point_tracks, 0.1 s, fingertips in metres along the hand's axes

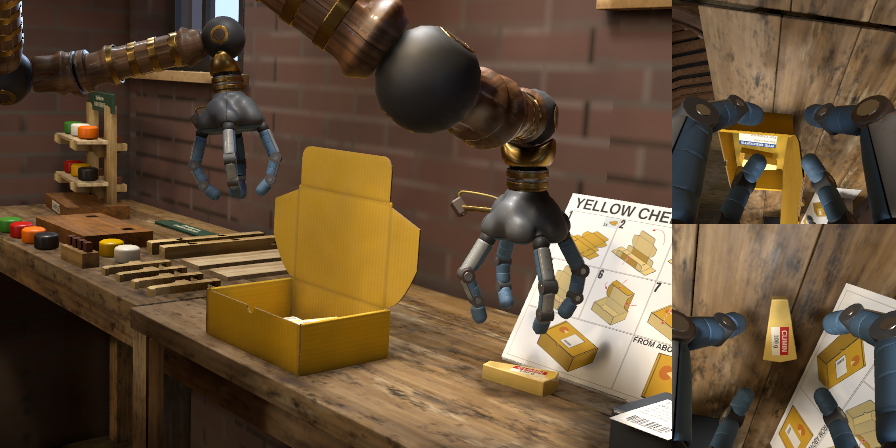R 276 126 1394, 0 98 18, 98 -4 18, 111, tips 0 -66 179, 66 0 179, 0 65 179, -65 -1 179. L -183 -66 1763, 10 100 0, 2 0 100, 65, tips 0 42 179, 43 0 178, 0 -43 178, -43 0 179. Base. Camera 452, 4 -99 -16
0: (524.7, 228.4, 1.372)
1: (479.7, 310.7, 1.382)
2: (563.8, 305.8, 1.406)
3 thumb: (0.000, -0.066, 0.179)
4 index: (0.066, 0.000, 0.179)
5 middle: (0.000, 0.065, 0.179)
6 ring: (-0.065, -0.001, 0.179)
10: (230.8, 123.9, 1.763)
11: (239.7, 188.7, 1.806)
12: (234.1, 187.0, 1.721)
13 thumb: (0.000, 0.042, 0.179)
14 index: (0.043, 0.000, 0.178)
15 middle: (0.000, -0.043, 0.178)
16 ring: (-0.043, 0.000, 0.179)
base: (0.000, 0.000, 0.000)

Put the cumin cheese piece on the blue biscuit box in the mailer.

0: (525.6, 257.3, 1.379)
1: (478.5, 337.8, 1.388)
2: (562.7, 335.1, 1.412)
5 middle: (0.000, 0.066, 0.179)
6 ring: (-0.065, 0.000, 0.179)
13 thumb: (0.000, 0.043, 0.178)
14 index: (0.043, 0.000, 0.179)
